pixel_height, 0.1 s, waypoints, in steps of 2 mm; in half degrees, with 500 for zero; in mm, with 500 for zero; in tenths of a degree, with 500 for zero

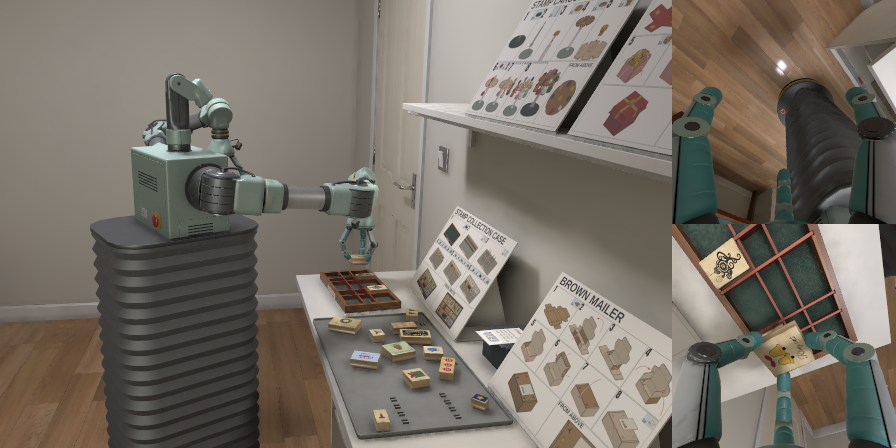R 85 588 1875, -3 99 -10, -72 5 69, 56, tips 0 -36 146, 30 18 146, -32 18 147. L -390 394 2084, 0 100 0, 100 0 -8, 142, tips 0 82 147, 71 -41 147, -71 -41 147. Base. Camera 1507, 0 25 97, 100 -2 0

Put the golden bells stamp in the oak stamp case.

R359257449501501499486t500506499i496498499m506494498 L221180557500501501500 B500500500
